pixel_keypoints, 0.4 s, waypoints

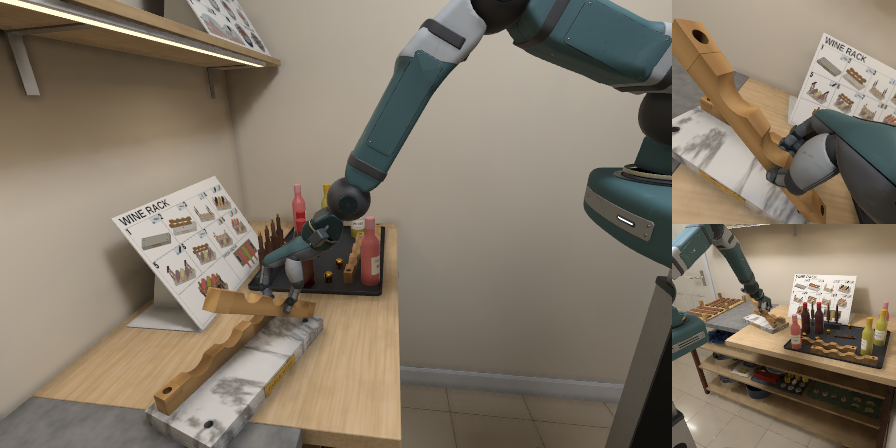R -105 151 624, -8 99 7, -90 -11 42, 18, tips 16 30 124, 21 63 125, 5 63 124. Base. Camera 462, -4 -94 -34

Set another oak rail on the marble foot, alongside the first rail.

R445557496444654495434650486t502530487i499480492m500491497 B500500500
